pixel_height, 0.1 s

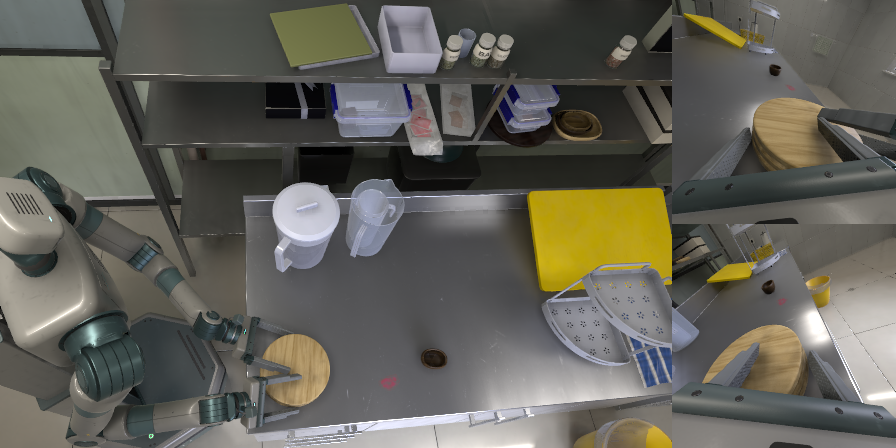R 37 1470 221, 83 49 24, -3 49 -87, 90. L 7 1474 346, 92 35 -19, -4 -38 -92, 122. Camera 1523, 9 87 48, 99 -11 0

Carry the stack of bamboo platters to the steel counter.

R294388046507497500496 L285356046495506498496
